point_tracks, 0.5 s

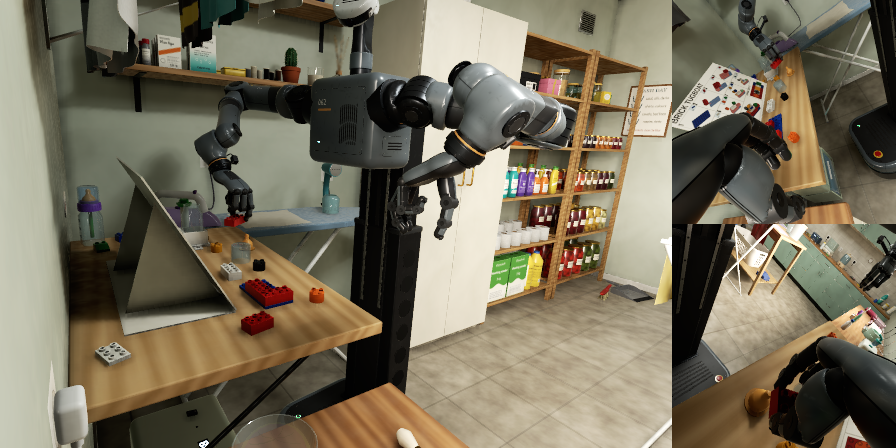R -283 -24 1141, -5 97 23, 82 18 -54, 12, tips 14 26 123, 25 65 125, 6 44 65, -13 42 57. L 148 5 670, -5 97 22, 81 17 -56, 43, tips 17 -17 124, 26 -76 125, 6 -76 125, -13 -41 67. Base. Camera 347, 5 -97 -23
0: (238.2, 173.8, 1.113)
1: (234.6, 213.9, 1.150)
2: (242.2, 215.7, 1.132)
3: (0.014, 0.026, 0.123)
4: (0.025, 0.065, 0.125)
5: (0.006, 0.044, 0.065)
6: (-0.013, 0.042, 0.057)
10: (428.7, 155.3, 0.643)
11: (438.9, 229.3, 0.652)
12: (404.6, 222.8, 0.688)
13: (0.017, -0.017, 0.124)
14: (0.026, -0.076, 0.125)
15: (0.006, -0.076, 0.125)
16: (-0.013, -0.041, 0.067)
base: (0.000, 0.000, 0.000)

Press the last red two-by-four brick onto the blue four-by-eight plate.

0: (248.1, 176.6, 0.987)
1: (244.3, 222.3, 1.016)
2: (251.6, 223.0, 1.013)
3: (0.022, 0.058, 0.111)
4: (0.022, 0.034, 0.110)
5: (0.006, 0.045, 0.064)
10: (428.9, 155.6, 0.643)
11: (439.0, 229.5, 0.652)
12: (404.7, 223.0, 0.687)
13: (0.016, -0.016, 0.124)
